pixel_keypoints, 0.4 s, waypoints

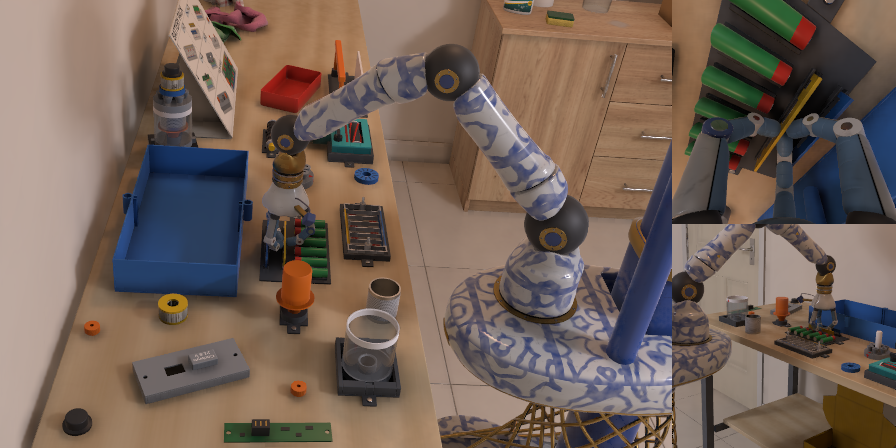R -109 42 1676, -10 83 55, -99 -6 -9, 5, tips 0 -13 133, 10 6 132, -6 4 133. Base. Camera 994, 9 -83 -56

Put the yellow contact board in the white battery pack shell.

R450454500450529500441528500t500510494i488493492m509494491 B500500500
